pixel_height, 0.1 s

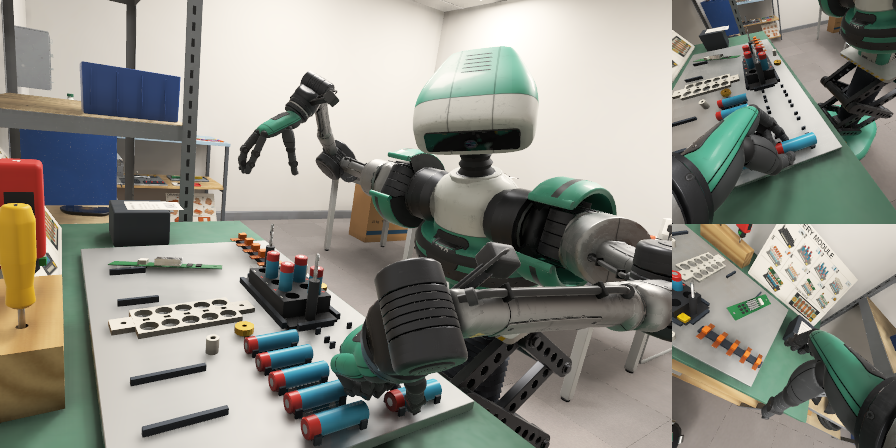R -132 128 971, 1 100 0, -85 0 -53, 96, tips 15 -12 123, 21 106 124, 4 106 125, -13 107 122, -28 104 102. L 111 285 415, 42 87 26, 53 0 -85, 6, tips 15 -32 124, 16 -63 125, 6 -43 73, -10 -41 65, -21 -39 59. Base. Camera 313, 3 24 97, 99 -13 0

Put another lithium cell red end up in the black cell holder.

Rt500500500 L402392030500499500494t502480493i503520493m500500497r500500497l501500497 B500500500
